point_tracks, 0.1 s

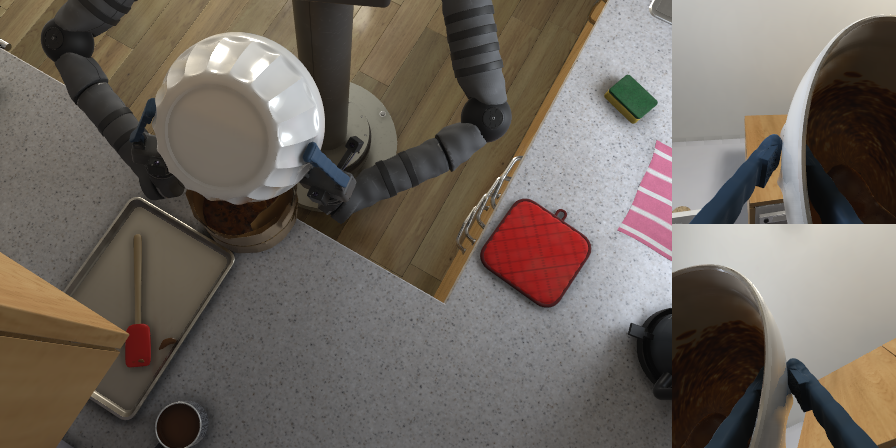R -297 -190 973, 24 -39 -89, -97 -15 -19, 5. L -51 -119 956, -24 -28 -93, -88 -33 33, 6. Camera 2120, 0 -26 -97
0: (159.7, 145.9, 1.080)
1: (165.2, 111.1, 0.975)
2: (149.9, 108.3, 0.970)
10: (323.2, 176.1, 1.067)
11: (297.3, 148.1, 0.960)
12: (310.9, 152.6, 0.951)

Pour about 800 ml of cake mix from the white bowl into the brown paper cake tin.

0: (158.8, 145.7, 1.074)
1: (165.0, 108.1, 0.973)
2: (152.6, 105.7, 0.968)
10: (321.4, 173.7, 1.063)
11: (297.4, 143.6, 0.956)
12: (308.0, 147.3, 0.949)
